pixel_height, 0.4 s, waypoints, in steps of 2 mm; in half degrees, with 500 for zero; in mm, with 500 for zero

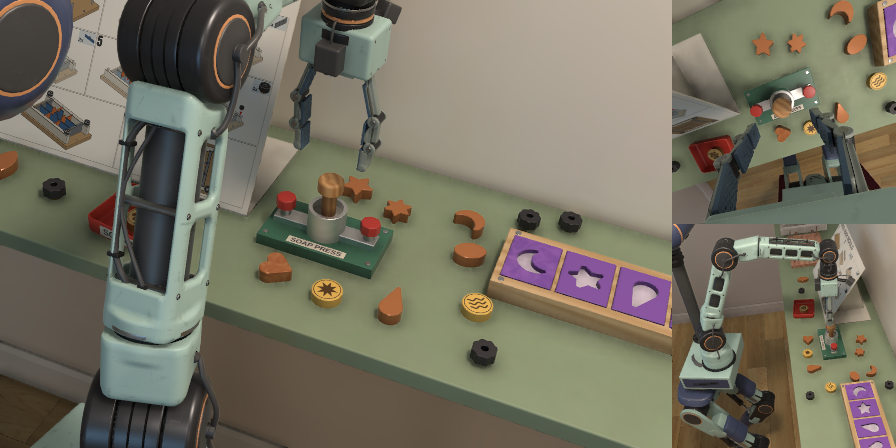R 58 693 1033, 0 100 0, 90 0 -44, 80. Camera 1794, 6 62 78, 100 -9 0

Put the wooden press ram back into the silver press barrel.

R320140568500500500499
